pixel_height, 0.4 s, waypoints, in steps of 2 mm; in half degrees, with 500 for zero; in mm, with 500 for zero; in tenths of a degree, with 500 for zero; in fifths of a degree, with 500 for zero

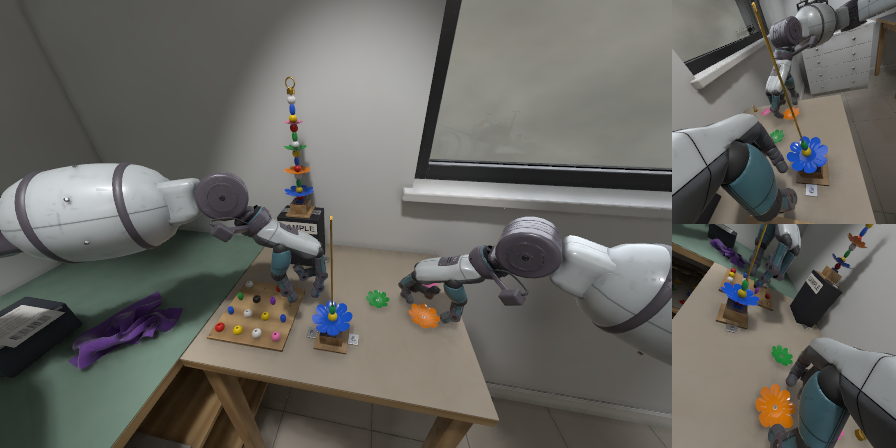R 215 439 362, 0 100 1, -78 -1 63, 40, tips 22 17 145, 22 100 147, 9 54 93. L -69 368 346, 6 98 -20, -95 -1 -32, 13, tips 21 -34 153, 23 -82 155, 9 -54 93. Base. Head 10 30. Camera 1268, 0 50 87, 100 0 0

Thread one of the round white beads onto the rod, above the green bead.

R426307415500500500501t500499501i500500500m500500500 L260314433507479503501t500500500i500501500m500500500 B500500500
